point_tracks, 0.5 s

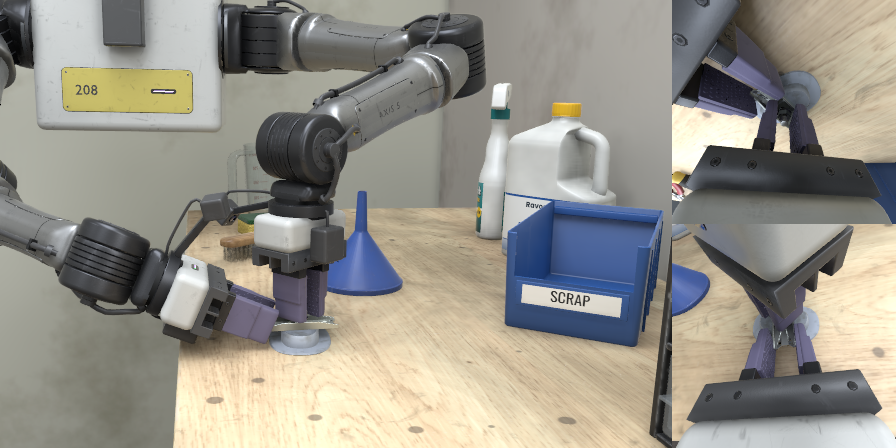R -82 102 782, 89 37 26, 20 19 -96, 26. L -39 89 788, -2 98 19, 63 -14 76, 19. Camera 277, 2 -98 -19
0: (153.7, 278.5, 0.751)
1: (257.4, 310.7, 0.804)
2: (261.5, 324.3, 0.759)
10: (300.3, 196.3, 0.765)
11: (310.7, 300.7, 0.803)
12: (286.9, 308.6, 0.773)

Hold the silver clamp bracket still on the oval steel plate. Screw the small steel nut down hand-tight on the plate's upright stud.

0: (153.6, 278.4, 0.751)
1: (257.6, 311.3, 0.802)
2: (261.2, 323.5, 0.762)
10: (300.8, 196.2, 0.765)
11: (292.4, 299.5, 0.805)
12: (306.3, 309.6, 0.771)
